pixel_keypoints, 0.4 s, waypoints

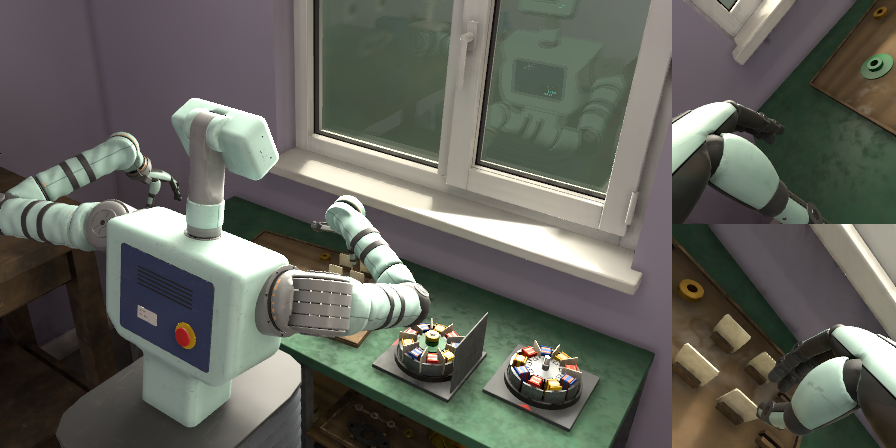R 54 89 1737, -1 87 49, 47 -43 77, 18, tips 13 24 104, 20 54 105, 5 54 105. L -441 -51 1747, -2 87 49, -58 39 -72, 81, tips 13 10 103, 18 -89 104, 3 -90 105. Base. Camera 1782, 1 -87 -49

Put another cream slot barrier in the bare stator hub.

R520502508516568510521559506t500500500i500500500m500500500 L323404500 B500500500
